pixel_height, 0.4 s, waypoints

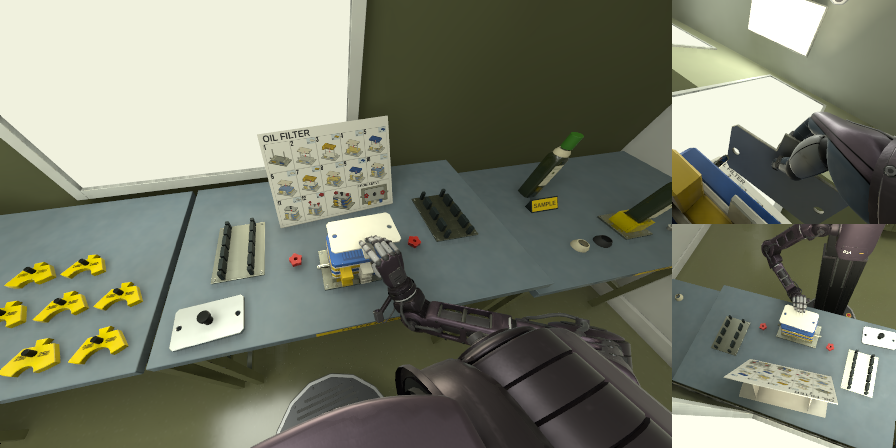R 67 439 303, -54 -2 84, -16 -98 -13, 0, tips 12 34 104, 17 44 106, 1 42 104, -10 42 101, -23 40 91. Base. Head -20 50. Camera 600, 0 77 64, 100 0 0

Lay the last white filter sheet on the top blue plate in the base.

R363247148492499504500t503538475i498472483m503491495r501498499l501499499 B500500500
